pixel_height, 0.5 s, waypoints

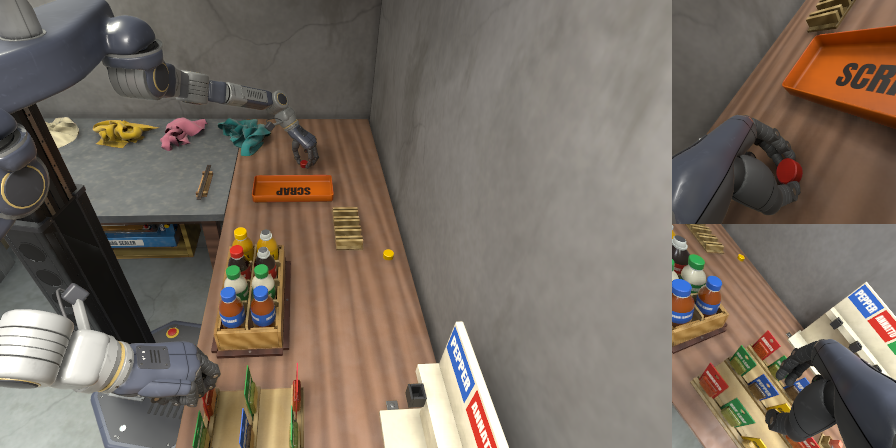R -208 590 286, 0 100 -1, 91 0 42, 37, tips 15 21 125, 23 73 125, 6 73 126, -10 40 66, -21 39 60. L -87 819 1276, 0 100 0, -92 0 39, 23, tips 15 -26 124, 25 -64 126, 6 -65 125, -10 -40 64, -21 -39 57. Base. Camera 834, 2 66 75, 100 -4 0

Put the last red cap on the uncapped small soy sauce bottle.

R182388244500500500501t500501500i500500500m500501500r500500500l500500500 L302158054500500500485t502484496i498510497m499506498r500500494l500499496
